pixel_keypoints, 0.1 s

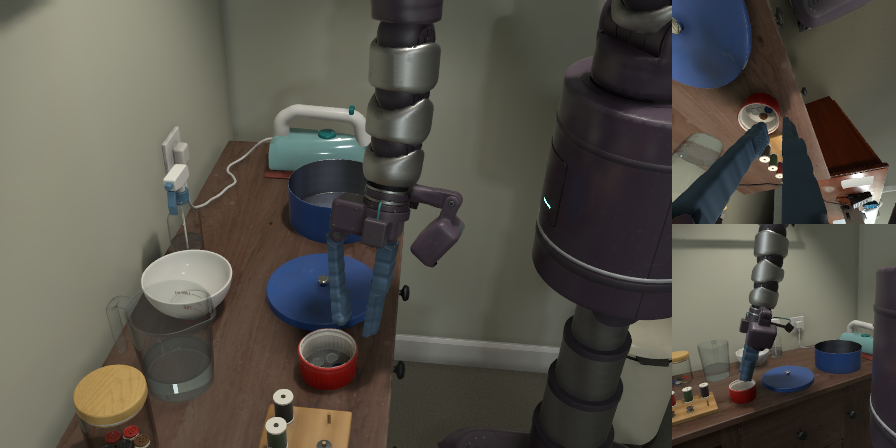R 44 146 1018, -14 95 29, 94 22 -27, 26. Camera 778, 0 -84 -55

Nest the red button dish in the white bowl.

R541537502
